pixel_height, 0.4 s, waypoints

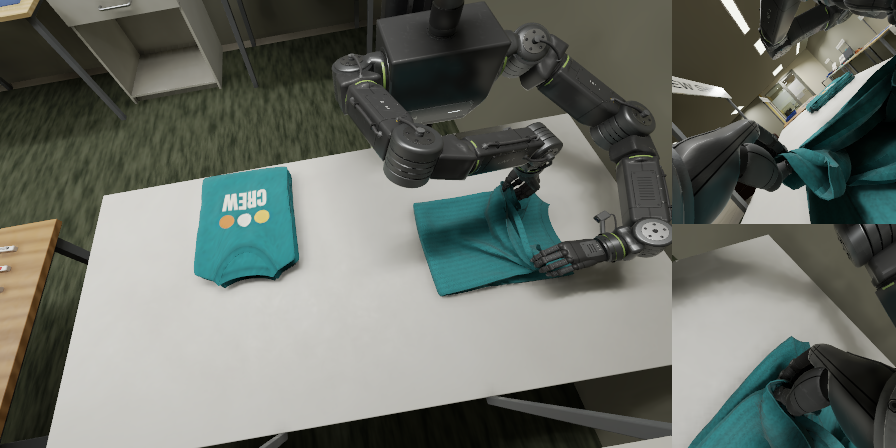R 399 731 452, -38 92 -6, 91 39 14, 0, tips 13 38 102, 17 50 105, 3 47 104, -11 43 102, -23 45 92. L 431 731 246, -57 82 -9, 81 58 13, 0, tips 16 -42 100, 17 -53 106, 4 -50 105, -10 -44 102, -23 -46 92. Base. Camera 815, -7 89 45, 100 8 0

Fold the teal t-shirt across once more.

R508191065498500506500t505531478i499476489m501490495r500500500l500501500 L543262064499500505500t503474482i499525489m501512494r500500500l500499500 B500500500
